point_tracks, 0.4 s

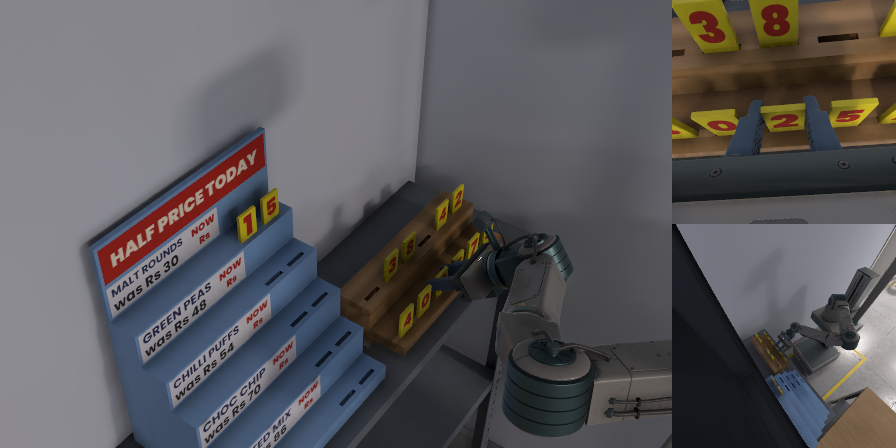R 184 94 1526, -64 16 75, 59 -52 61, 35. Camera 1121, 0 -76 -65
0: (493.0, 268.3, 1.435)
1: (431.7, 285.4, 1.509)
2: (447.9, 267.8, 1.543)

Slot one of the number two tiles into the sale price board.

0: (493.5, 264.9, 1.430)
1: (433.5, 280.7, 1.507)
2: (446.8, 266.3, 1.534)
